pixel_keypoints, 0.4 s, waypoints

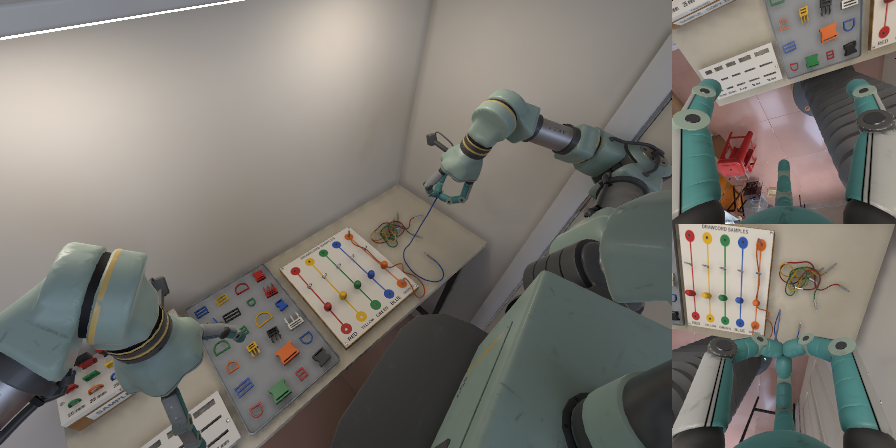R 256 -72 772, -25 58 78, 93 -8 36, 3, tips 0 -9 133, 7 2 132, -10 6 132. L -204 222 434, 1 69 73, 62 -57 54, 142, tips 0 82 147, 71 -41 147, -71 -41 147. Base. Camera 1537, -1 -69 -73

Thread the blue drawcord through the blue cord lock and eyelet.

R591469610578518592581513591t500503498i495500497m506497497 L321681501402666501302811501 B500500500
